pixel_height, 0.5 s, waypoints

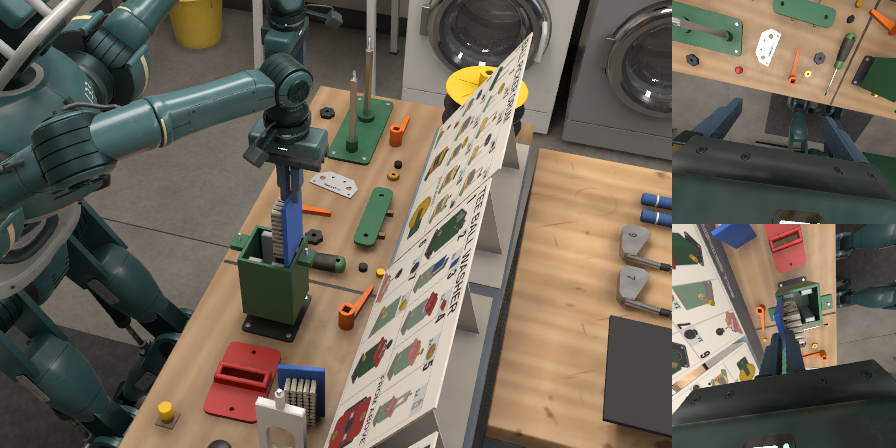R -62 827 927, 1 100 0, -96 1 29, 7. L -79 838 1255, 0 100 0, -29 0 -96, 110. Base. Camera 1137, 1 69 72, 100 -1 0

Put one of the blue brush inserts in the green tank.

R291222244500500500493 L288080299 B500500500
